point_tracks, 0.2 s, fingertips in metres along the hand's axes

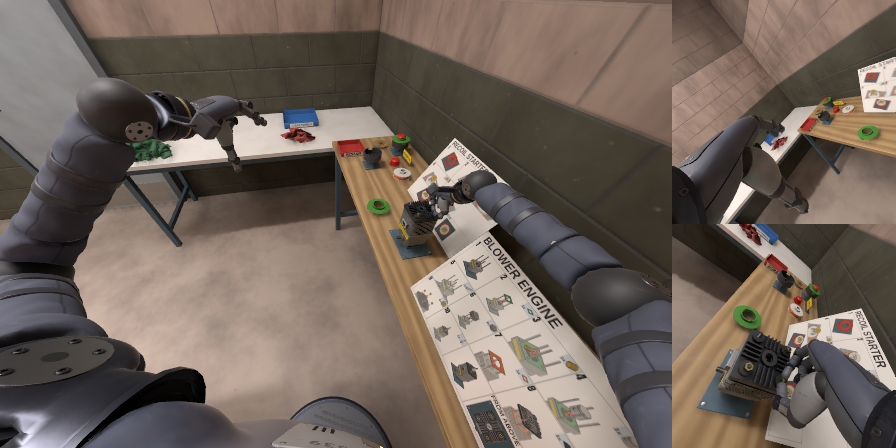R 333 -35 758, 1 69 72, -1 -72 69, 1, tips 19 34 107, 19 56 108, 7 45 69, -10 42 62, -22 41 56. L -189 -175 484, 17 29 94, -32 92 -23, 96, tips 15 13 123, 24 -106 124, 6 -106 126, -10 -40 66, -22 -39 60. Base. Camera 1556, 0 -69 -72
0: (446.1, 183.7, 0.671)
1: (434.5, 214.9, 0.750)
2: (432.6, 210.6, 0.765)
3 thumb: (0.019, 0.034, 0.107)
4 index: (0.019, 0.056, 0.108)
5 middle: (0.007, 0.045, 0.069)
6 ring: (-0.010, 0.042, 0.062)
7 little: (-0.022, 0.041, 0.056)
10: (208.5, 96.0, 0.371)
11: (236.3, 165.1, 0.470)
12: (258.1, 120.1, 0.497)
13 thumb: (0.015, 0.013, 0.123)
14 index: (0.024, -0.106, 0.124)
15 middle: (0.006, -0.106, 0.126)
16 ring: (-0.010, -0.040, 0.066)
17 little: (-0.022, -0.039, 0.060)
base: (0.000, 0.000, 0.000)

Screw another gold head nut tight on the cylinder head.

0: (445.9, 183.7, 0.671)
1: (434.6, 215.4, 0.749)
2: (432.3, 210.1, 0.767)
3 thumb: (0.018, 0.032, 0.106)
4 index: (0.018, 0.060, 0.108)
5 middle: (0.007, 0.045, 0.068)
7 little: (-0.021, 0.041, 0.055)
16 ring: (-0.010, -0.040, 0.065)
17 little: (-0.021, -0.039, 0.059)
